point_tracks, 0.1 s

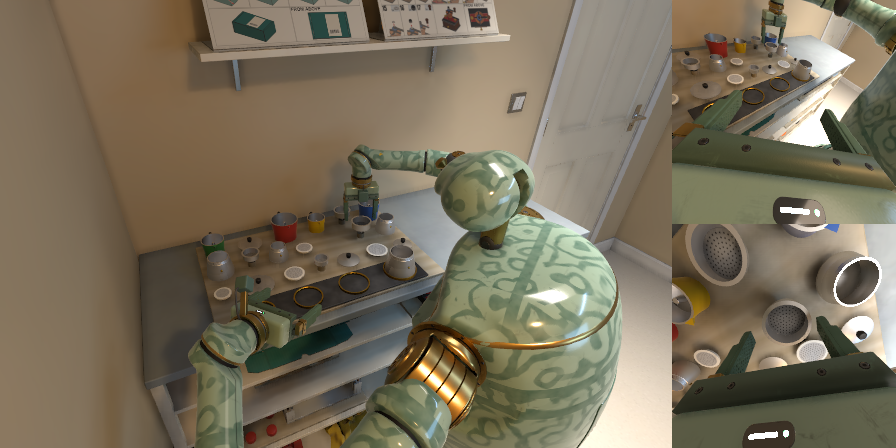R 84 -29 1318, 0 85 53, 99 -6 9, 86. L -93 159 774, 41 -19 89, 90 21 -37, 110. Base. Camera 1637, 0 -85 -53
0: (360.4, 183.3, 1.255)
1: (344.1, 215.7, 1.313)
2: (374.4, 213.8, 1.323)
10: (253.8, 326.6, 0.667)
11: (317.7, 310.8, 0.750)
12: (262.7, 292.3, 0.798)
base: (0.000, 0.000, 0.000)

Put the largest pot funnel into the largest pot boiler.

0: (361.9, 184.0, 1.257)
1: (345.0, 216.0, 1.316)
2: (375.3, 214.5, 1.326)
10: (253.9, 326.6, 0.667)
11: (317.8, 310.8, 0.750)
12: (262.8, 292.3, 0.798)
